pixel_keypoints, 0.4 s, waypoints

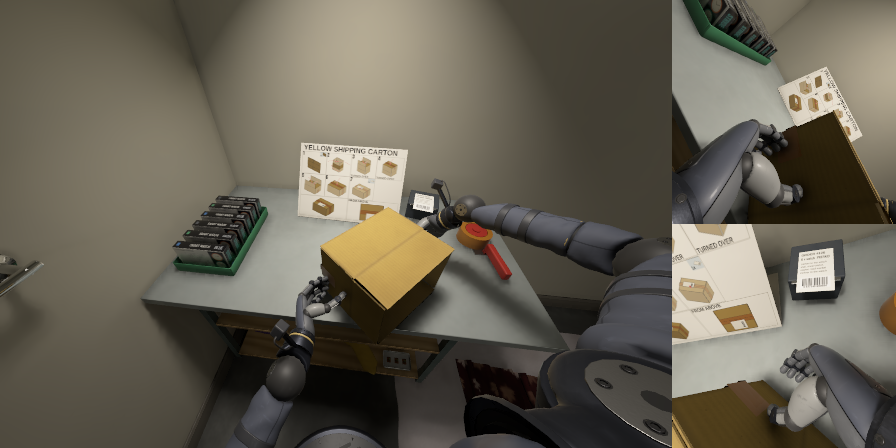R 233 45 755, -76 54 36, 38 -8 92, 49, tips 15 15 124, 21 79 125, 4 79 125, -12 79 121, -28 81 109. L -10 170 591, 78 -41 47, 61 31 -73, 60, tips 15 -9 125, 21 -84 125, 4 -85 126, -13 -85 122, -27 -87 109. Base. Head -19 41. Camera 1397, 0 -75 -66

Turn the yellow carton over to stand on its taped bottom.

R601484481567516475569512489t500498500i500500500m500500500r500500500l500500500 L457629485506597489489579484t500500500i500499501m500501500r500499500 B500500500
